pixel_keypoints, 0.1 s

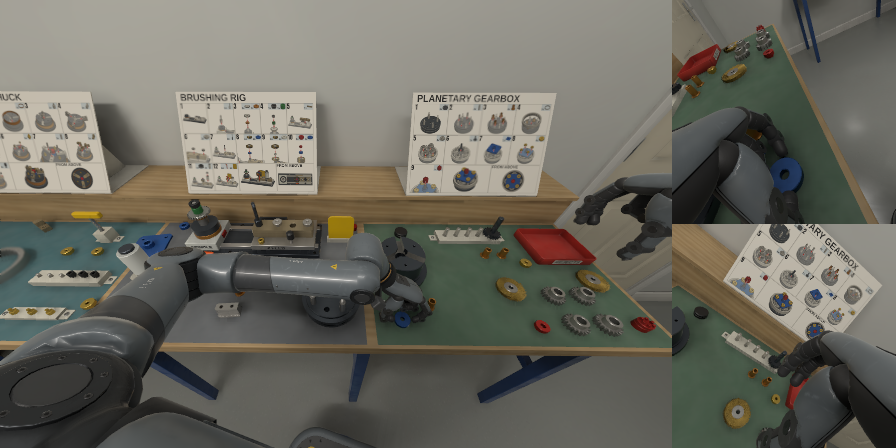R 445 14 367, 0 74 67, 9 -66 74, 62, tips 17 7 124, 27 86 125, 6 86 125, -13 40 67. L 161 232 545, -1 87 49, -99 7 -14, 24, tips 17 -19 109, 26 -74 112, 6 -44 73, -13 -40 65. Base. Head 15 42. Camera 1400, 0 -74 -67

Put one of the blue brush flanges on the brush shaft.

R843411500792542495749487505t500500500i500500500m500500500r500500500 L572589511554645509574641511t500502499i500496500m500500502r500500502 B500500500
